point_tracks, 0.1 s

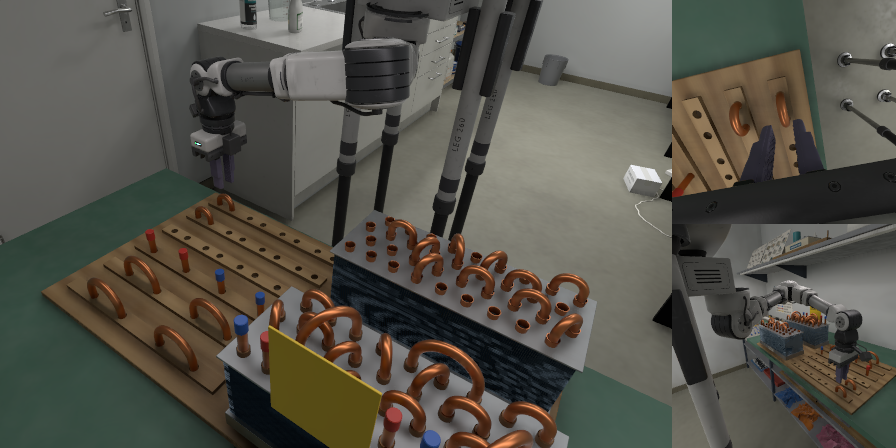R -245 -98 945, -6 80 59, 54 -47 69, 22. Base. Camera 596, 7 -80 -59
0: (217.5, 127.2, 0.874)
1: (216.2, 182.3, 0.930)
2: (229.9, 174.7, 0.959)
base: (0.000, 0.000, 0.000)

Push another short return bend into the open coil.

0: (217.5, 132.2, 0.882)
1: (215.9, 186.5, 0.938)
2: (229.6, 178.8, 0.967)
